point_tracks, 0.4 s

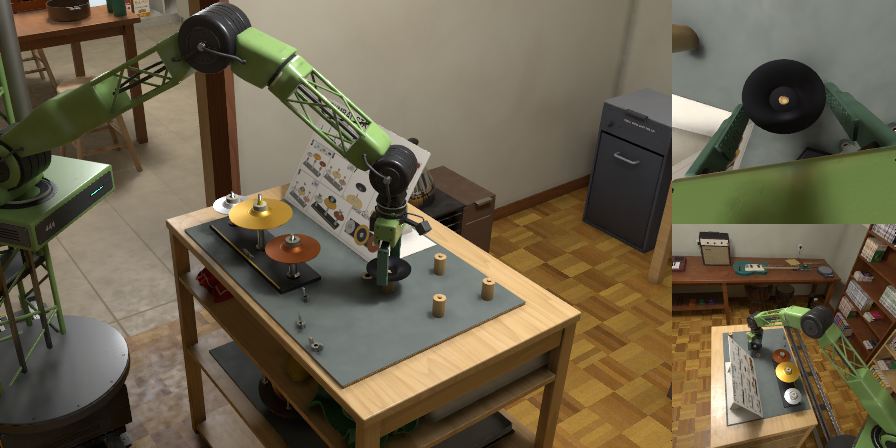R 119 97 1779, -1 87 50, -31 47 -82, 101. Base. Camera 1805, 0 -87 -50
0: (390.1, 219.7, 1.719)
1: (394.5, 252.4, 1.829)
2: (380.7, 280.2, 1.730)
base: (0.000, 0.000, 0.000)

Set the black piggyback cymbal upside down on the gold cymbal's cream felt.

0: (390.6, 216.3, 1.714)
1: (394.6, 250.3, 1.820)
2: (381.9, 275.9, 1.728)
